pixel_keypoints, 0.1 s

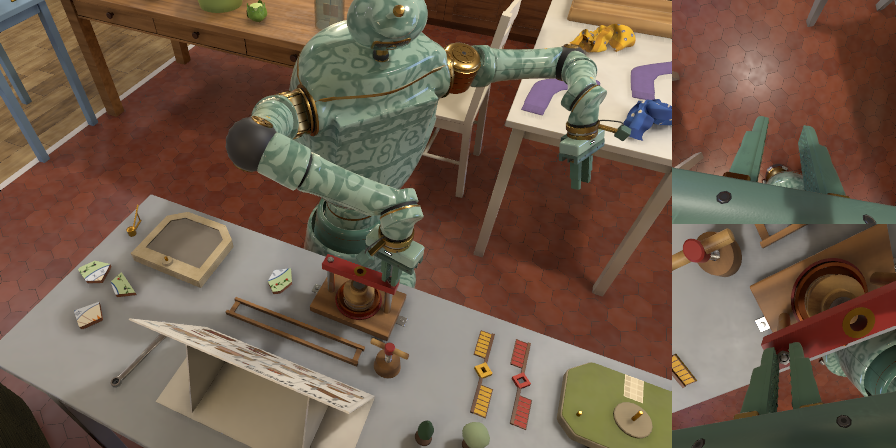R 118 116 1058, 1 68 73, -81 -42 40, 12. L 596 -106 1191, 22 84 50, -79 46 -41, 30. Base. Camera 1008, -1 -68 -73

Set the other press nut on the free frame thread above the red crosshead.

R558523500562584498545570503 L743366500
